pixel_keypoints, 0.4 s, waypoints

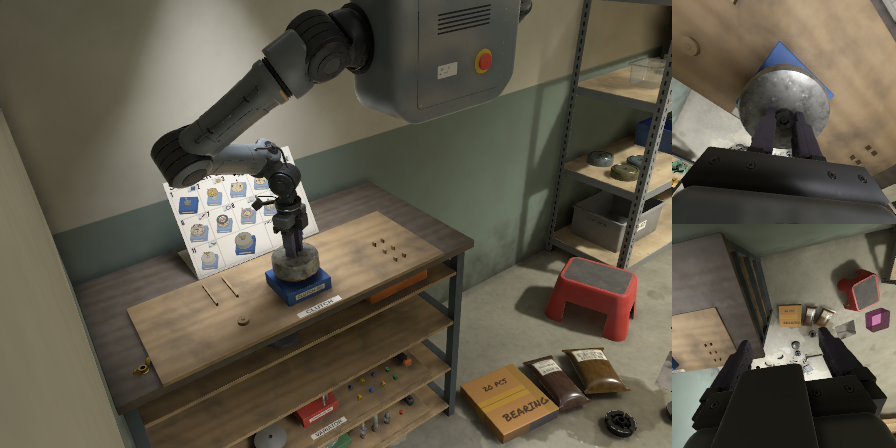R 374 -459 1766, 7 86 50, 84 -33 44, 94. L -112 69 1416, 7 86 50, 45 -48 75, 26. Base. Camera 899, -7 -86 -50

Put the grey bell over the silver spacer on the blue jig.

R611241500 L452483503460537496456543510 B500500500
